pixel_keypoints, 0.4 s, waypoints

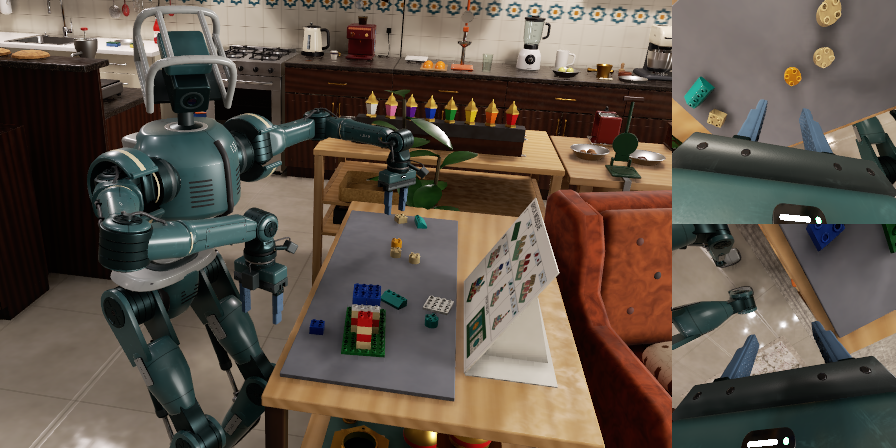R -164 193 1381, -3 92 39, 84 23 -48, 75. L 176 -46 1878, -4 92 39, -78 22 -59, 46. Base. Camera 811, 3 -92 -39

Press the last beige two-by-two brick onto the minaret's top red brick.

R424556500409620500442639500 L567414583555469585573465577 B500500500
